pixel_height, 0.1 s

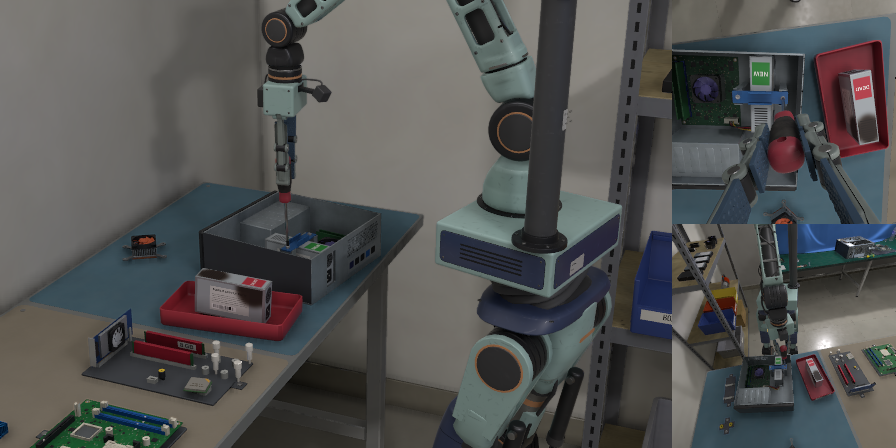R -96 687 1924, -1 100 -1, -25 -1 -97, 29. Base. Camera 945, 0 38 92, 100 0 0

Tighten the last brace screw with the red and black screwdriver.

R286172254500555499491
